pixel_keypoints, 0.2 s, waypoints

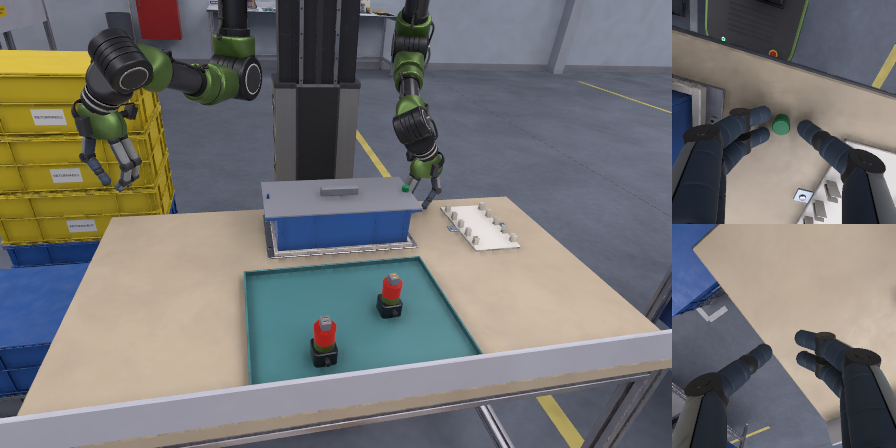R -427 -86 814, -5 85 52, 96 18 -20, 22, tips 0 -20 145, 12 19 147, -12 19 147. L 226 -52 1159, -10 86 50, 92 -11 37, 26, tips 0 22 145, 12 -21 147, -12 -21 147. Base. Camera 561, 5 -85 -52

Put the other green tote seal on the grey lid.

R264342501t500501500i500500500m500499500 L590409501587470499576471502t500495500i500507500m500507500 B500500500
